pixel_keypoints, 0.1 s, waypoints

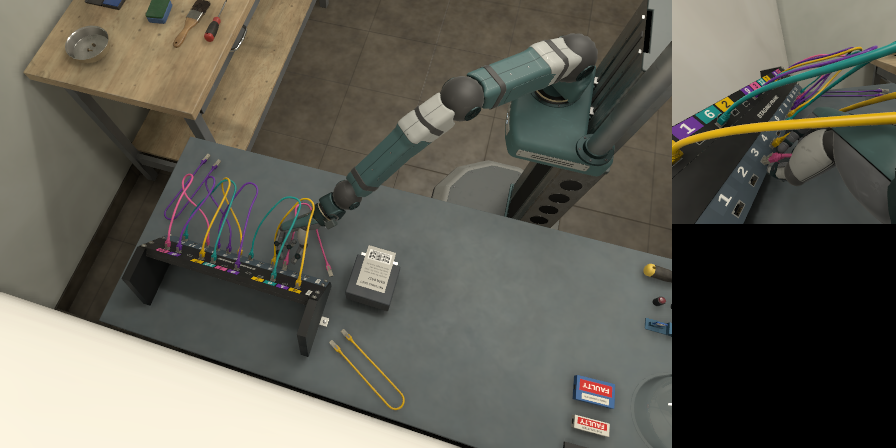R -130 89 1246, -24 93 27, -95 -29 16, 9, tips 15 29 124, 15 64 124, 6 43 75. Base. Camera 2090, -5 -38 -93

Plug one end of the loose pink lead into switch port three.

R462485503457550500445543501t500500500i499502500m500500502 B500500499
